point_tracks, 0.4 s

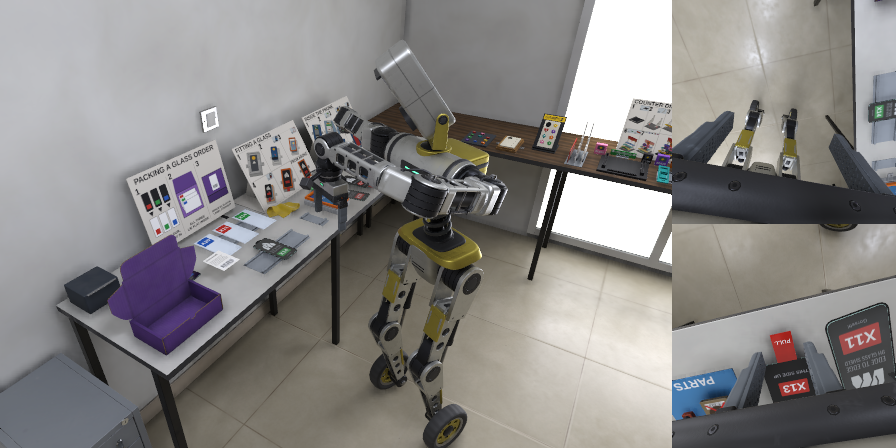R 175 -203 2181, 0 85 53, -54 45 -72, 45. L -17 -21 1294, 0 85 53, -54 -44 71, 110. Base. Camera 1021, 0 -85 -53
0: (373.6, 155.5, 2.118)
1: (375.8, 176.7, 2.204)
2: (369.2, 182.0, 2.158)
10: (328.5, 176.4, 1.231)
11: (316.8, 205.7, 1.341)
12: (342.0, 226.0, 1.248)
base: (0.000, 0.000, 0.000)

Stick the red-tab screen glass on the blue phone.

0: (374.4, 161.3, 2.130)
1: (376.6, 182.2, 2.217)
2: (370.0, 187.6, 2.170)
10: (328.5, 176.4, 1.231)
11: (316.8, 205.8, 1.341)
12: (341.9, 226.0, 1.248)
